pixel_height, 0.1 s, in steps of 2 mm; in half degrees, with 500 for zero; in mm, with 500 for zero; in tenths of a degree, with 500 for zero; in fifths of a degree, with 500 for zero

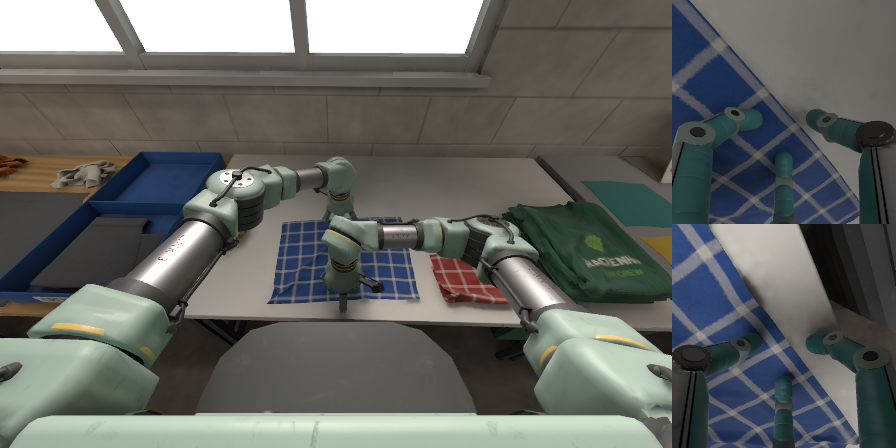R 17 594 260, 0 100 -7, -87 -4 -49, 48, tips 0 -32 146, 27 16 146, -28 16 146. L 17 591 540, 4 98 21, 6 -22 97, 47, tips 0 32 147, 27 -16 146, -28 -16 146. Base. Head 0 49. Camera 1430, 0 75 66, 100 0 0

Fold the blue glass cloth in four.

R341294418500500500498t500503500i498499500m502499500 L340218419500500500498t500498500i498501501m502501500 B500500500
